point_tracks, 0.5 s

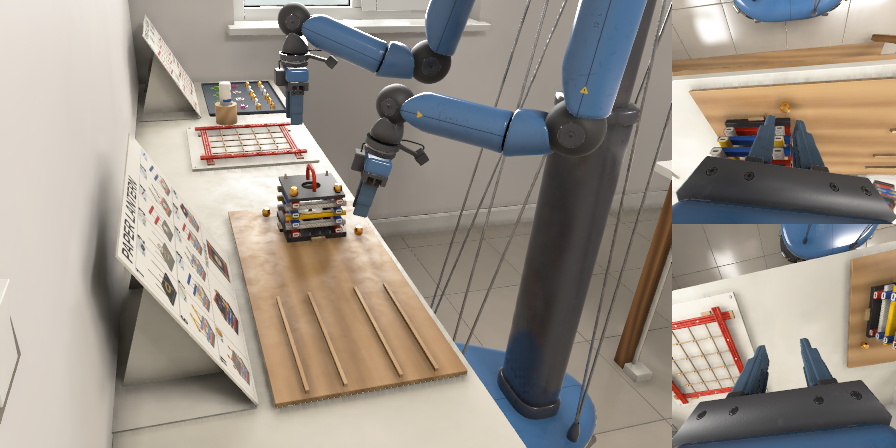R -101 -261 1437, -4 89 46, 26 46 -85, 45. L 51 -36 1219, -28 85 45, 0 47 -88, 27. Base. Camera 611, 3 -88 -47
0: (293.4, 65.2, 1.382)
1: (290.6, 111.2, 1.465)
2: (295.9, 119.3, 1.409)
10: (378.0, 152.7, 1.165)
11: (360.4, 210.6, 1.198)
12: (359.6, 200.6, 1.239)
base: (0.000, 0.000, 0.000)

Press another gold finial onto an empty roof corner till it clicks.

0: (293.3, 65.2, 1.382)
1: (290.6, 111.3, 1.465)
2: (295.9, 119.3, 1.409)
10: (376.2, 162.8, 1.174)
11: (358.8, 219.9, 1.208)
12: (358.0, 209.6, 1.249)
